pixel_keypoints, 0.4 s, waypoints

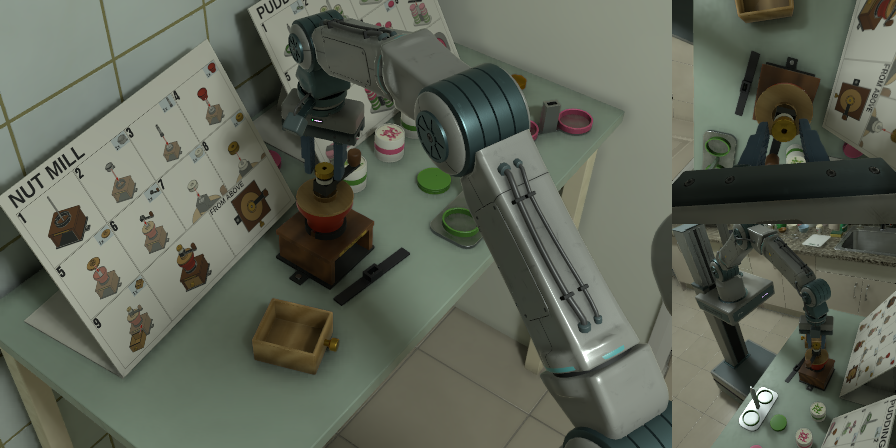R -17 -85 1388, 1 71 70, -94 -23 25, 36. Camera 1095, -1 -72 -70

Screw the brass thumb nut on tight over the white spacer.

R486318500503404513473425487
